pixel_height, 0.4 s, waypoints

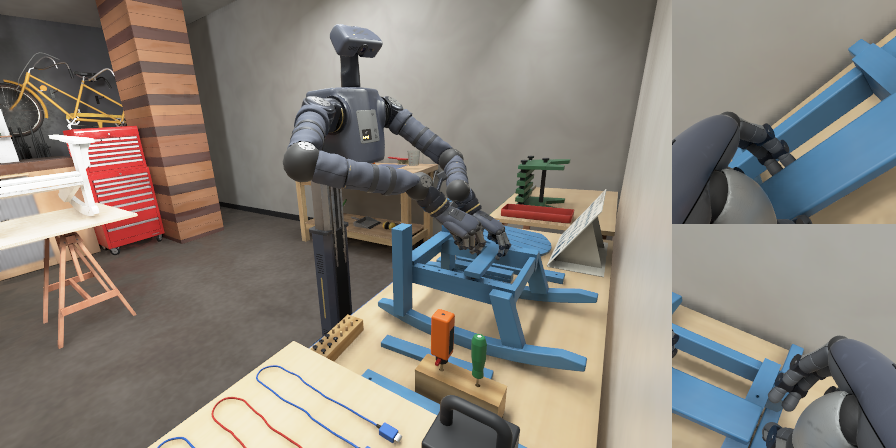R 337 358 846, 22 94 26, 77 0 -64, 16, tips 15 31 124, 24 62 125, 7 63 125, -10 40 66, -22 40 59. L 455 437 966, 4 100 -1, -76 4 65, 42, tips 15 -17 124, 24 -74 125, 7 -74 125, -10 -43 56, -22 -41 51. Base. Camera 664, -2 30 95, 100 7 0

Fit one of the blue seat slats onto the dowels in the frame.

R466246306499500501499t502500501i500500500m500499500r500500500l500500499 L488252227499501501499t500500500i500500500m500500500r500501502l500501502
